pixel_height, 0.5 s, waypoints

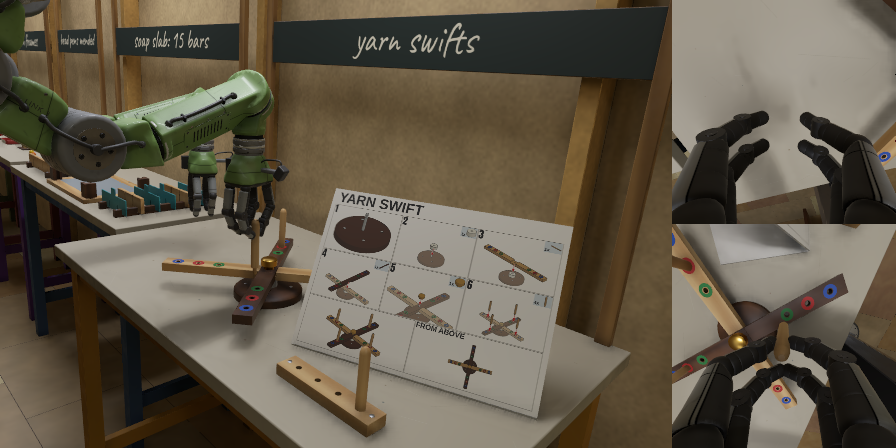R -152 297 967, 1 100 0, -52 0 -86, 9, tips 18 -14 146, 18 11 146, -18 4 145, -18 -5 145. L -321 345 1282, 0 100 0, 40 0 -91, 34, tips 18 25 147, 18 -25 146, -18 -25 147, -18 25 146. Base. Camera 470, 2 27 96, 100 -7 0

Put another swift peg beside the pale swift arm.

R202215169501500501491t500529483i500460473m500463471r500537471 L201207125500500500499i500499500m500500500r500501500 B500500500
